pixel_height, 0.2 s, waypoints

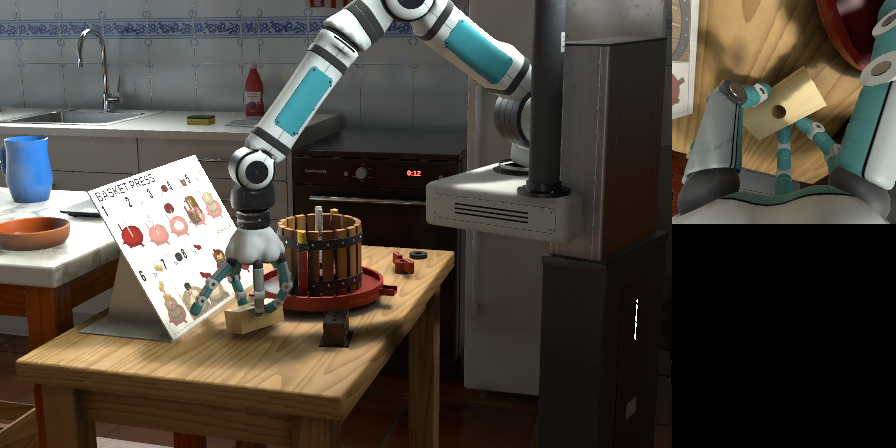R -150 530 1640, 0 100 0, 72 0 -70, 38, tips 0 -37 149, 112 -37 129, 12 18 143, -13 18 143, -111 -36 130. Base. Camera 578, 0 23 97, 100 2 0

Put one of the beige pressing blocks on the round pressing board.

R256289080500498500485t500525490i500500500m495486492r506486492l499500499 B500500500
